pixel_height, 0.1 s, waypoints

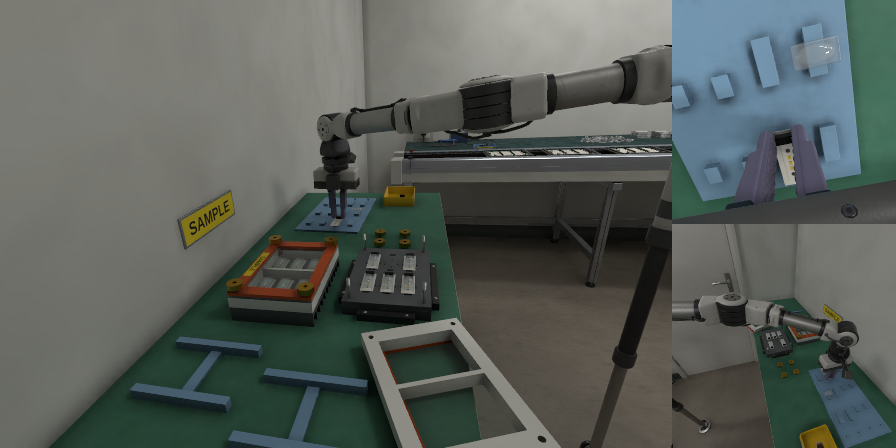R -13 316 893, -1 100 1, 96 1 -26, 15. Base. Camera 346, -2 36 93, 100 6 0

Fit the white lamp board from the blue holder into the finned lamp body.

R338212030500500500486 B500500500
